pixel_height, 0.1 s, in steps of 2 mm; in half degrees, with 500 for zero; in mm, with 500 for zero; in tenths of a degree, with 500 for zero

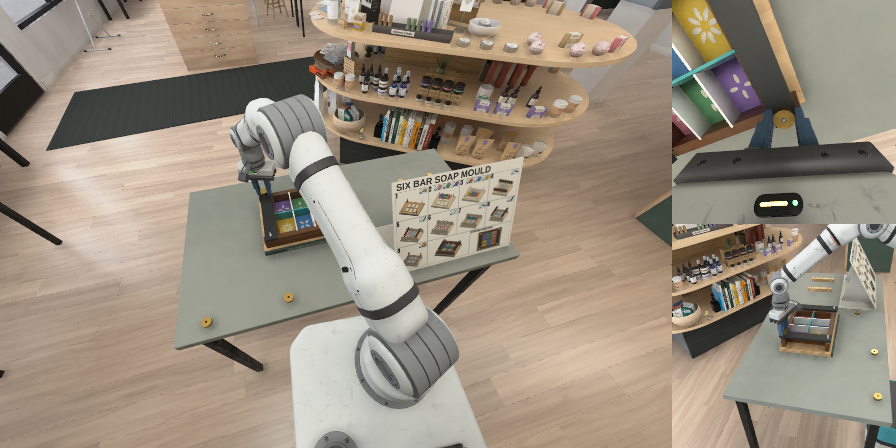R -257 651 632, 0 100 0, -100 0 4, 27. Base. Camera 1563, 0 80 60, 100 0 0

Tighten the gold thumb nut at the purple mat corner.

R263190456500562500489 B500500500
